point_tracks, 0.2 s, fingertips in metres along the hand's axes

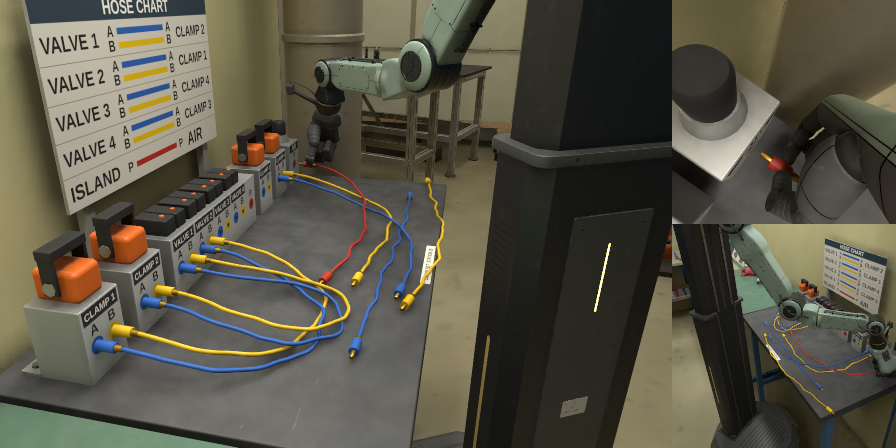R -67 -151 1440, -23 97 -1, 11 4 99, 1, tips 24 42 129, 25 69 130, 8 54 75, -13 52 67. Base. Camera 462, 0 -92 -39
0: (320.2, 124.2, 1.441)
1: (309.5, 166.7, 1.429)
2: (310.7, 167.8, 1.450)
3 thumb: (0.024, 0.042, 0.129)
4 index: (0.025, 0.069, 0.130)
5 middle: (0.008, 0.054, 0.075)
6 ring: (-0.013, 0.052, 0.067)
base: (0.000, 0.000, 0.000)

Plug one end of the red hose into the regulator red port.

0: (319.6, 124.2, 1.441)
1: (309.2, 166.8, 1.430)
2: (310.4, 167.8, 1.450)
3 thumb: (0.026, 0.051, 0.124)
4 index: (0.027, 0.060, 0.125)
6 ring: (-0.014, 0.052, 0.067)
